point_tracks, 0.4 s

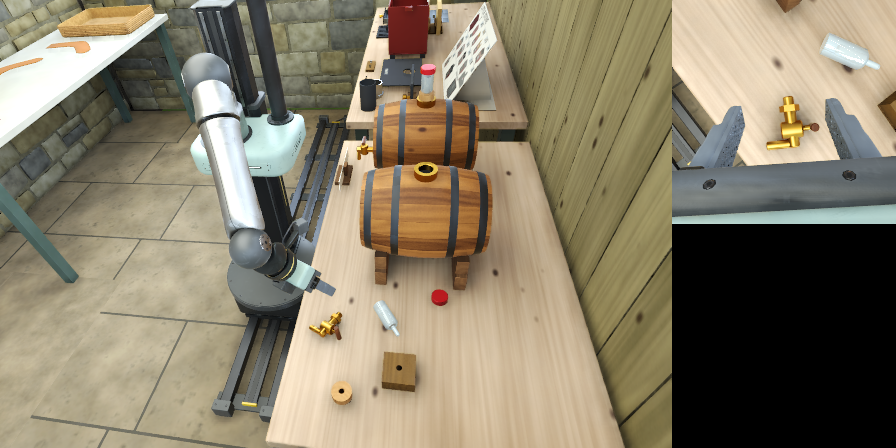R -41 135 913, 51 41 76, 72 27 -64, 68. Base. Camera 868, -10 -72 -69
0: (283.9, 265.5, 0.822)
1: (303.4, 276.1, 0.941)
2: (330.5, 290.4, 0.885)
base: (0.000, 0.000, 0.000)

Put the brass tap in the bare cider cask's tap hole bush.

0: (289.7, 298.9, 0.835)
1: (306.1, 305.9, 0.954)
2: (334.2, 321.0, 0.901)
